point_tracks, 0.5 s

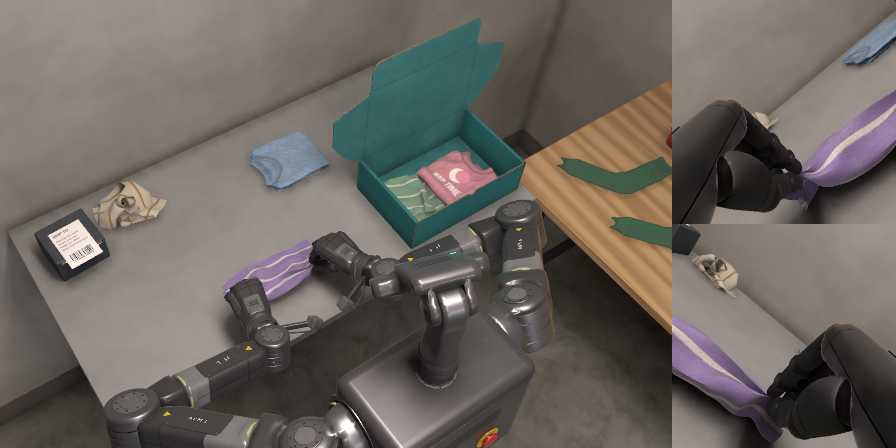R -45 82 1809, -42 21 88, -60 -79 -10, 0, tips 16 38 124, 21 51 126, 3 49 127, -12 47 122, -28 48 109. L -187 159 1747, -24 11 97, 31 95 -3, 0, tips 16 -38 125, 22 -51 126, 3 -49 126, -13 -47 122, -28 -49 109. Base. Camera 1560, 3 -60 -80
0: (337.4, 249.8, 1.703)
1: (317.7, 262.7, 1.810)
2: (312.4, 255.7, 1.808)
3: (0.016, 0.038, 0.124)
4: (0.021, 0.051, 0.126)
5: (0.003, 0.049, 0.127)
6: (-0.012, 0.047, 0.122)
7: (-0.028, 0.048, 0.109)
10: (256.8, 294.7, 1.631)
11: (250.4, 300.1, 1.746)
12: (247.6, 291.4, 1.747)
13: (0.016, -0.038, 0.125)
14: (0.022, -0.051, 0.126)
15: (0.003, -0.049, 0.126)
16: (-0.013, -0.047, 0.122)
17: (-0.028, -0.049, 0.109)
base: (0.000, 0.000, 0.000)

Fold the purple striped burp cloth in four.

0: (339.8, 256.1, 1.708)
1: (319.7, 268.1, 1.815)
2: (314.4, 261.1, 1.813)
3: (0.022, 0.083, 0.096)
4: (0.019, 0.026, 0.112)
5: (0.006, 0.033, 0.117)
10: (259.2, 300.9, 1.635)
11: (252.5, 305.4, 1.750)
12: (249.7, 296.7, 1.751)
13: (0.022, -0.086, 0.095)
14: (0.017, -0.023, 0.110)
15: (0.006, -0.034, 0.117)
